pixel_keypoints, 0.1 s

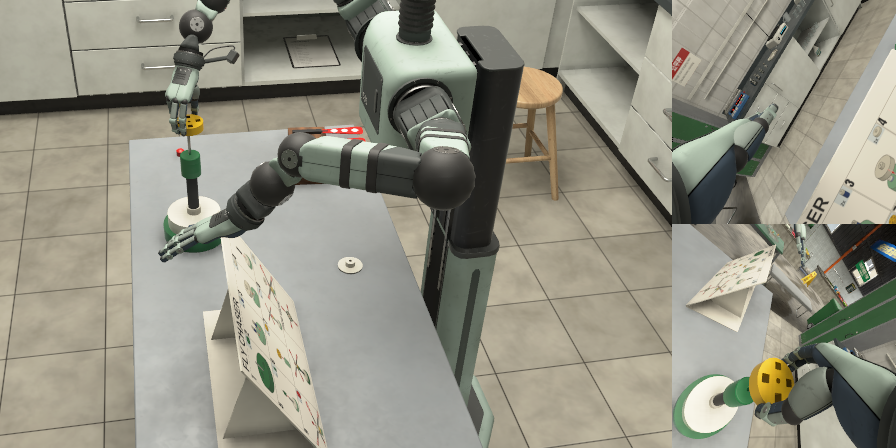R -317 -217 1881, -3 79 61, -30 58 -76, 54, tips 13 7 105, 20 74 105, 5 72 105, -9 36 47. L -203 62 1494, -4 79 61, 100 7 -2, 25, tips 47 -87 62, 23 -120 82, 3 -129 85, -15 -122 82. Base. Camera 1292, 4 -79 -61

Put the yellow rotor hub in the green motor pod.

R347277501357342498345362504t500512500i500494500m500494499r500500500 L378468500392554500369551500t500500500i500500500m500500500r500501500 B500500500
